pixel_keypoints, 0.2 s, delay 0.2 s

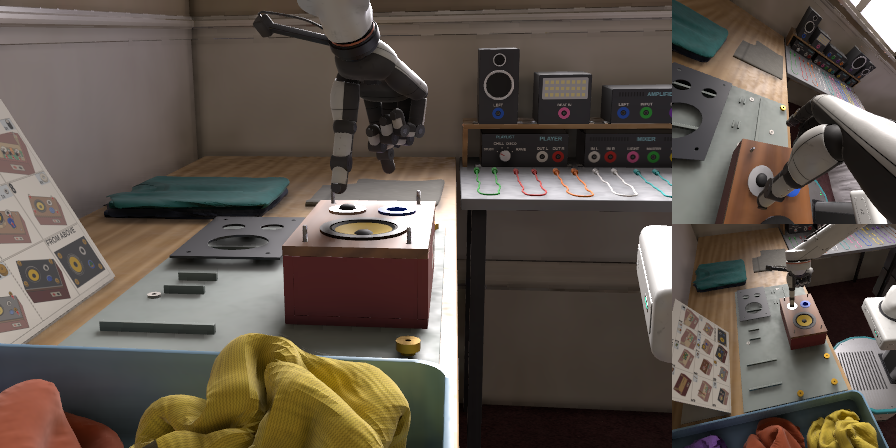R 43 -76 1162, 0 97 25, 48 -22 85, 98, tips 21 -15 175, 22 146 177, 9 62 110, -14 57 94, -31 55 85. Base. Camera 347, -2 -97 -23

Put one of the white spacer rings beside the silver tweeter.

R533289506515424510547405502t500510501i499491501m500500495r500500500l500500500 B500500500
